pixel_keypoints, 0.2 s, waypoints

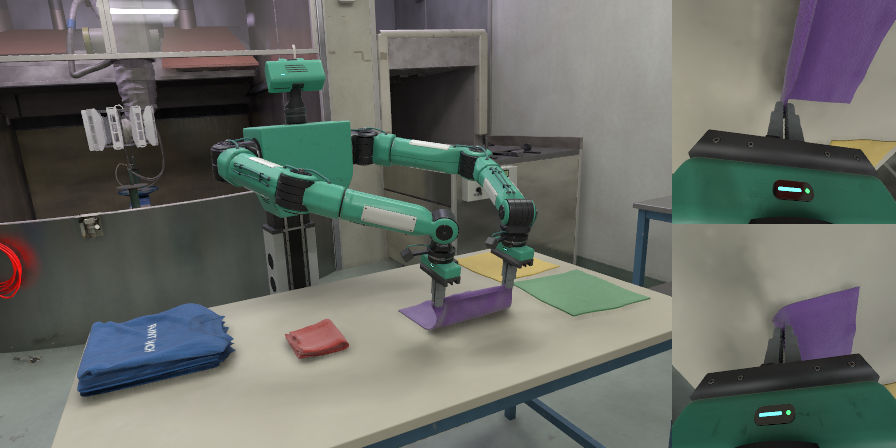R 264 200 1169, 2 93 36, -38 -33 86, 4. L 477 163 1248, 2 93 36, -38 -33 87, 4. Base. Camera 1383, -7 -97 -23

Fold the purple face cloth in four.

R601549508602616501595608507 L672525508664581508672589502 B500500500
